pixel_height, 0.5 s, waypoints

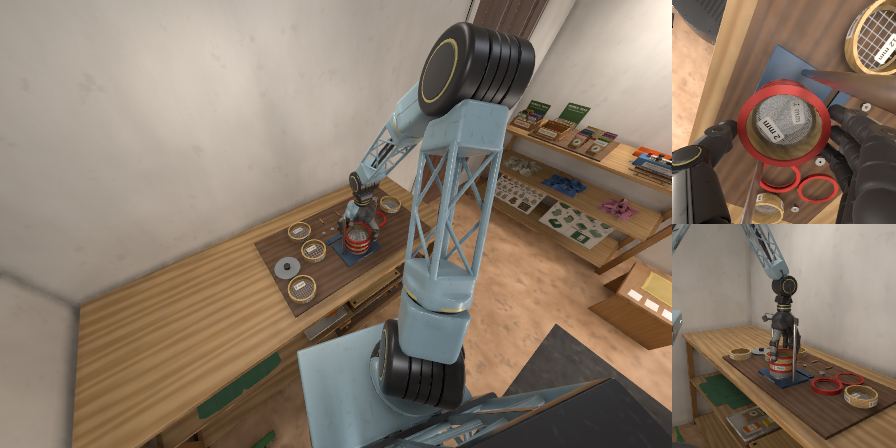R 99 758 637, 0 100 0, -87 0 49, 122, tips 0 -74 176, 30 66 178, 0 71 178, -30 63 179. Head -17 48. Camera 884, 0 74 67, 100 0 0

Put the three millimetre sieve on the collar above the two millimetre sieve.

R364196313499529500515t500493500i500511500m500508500r500514500
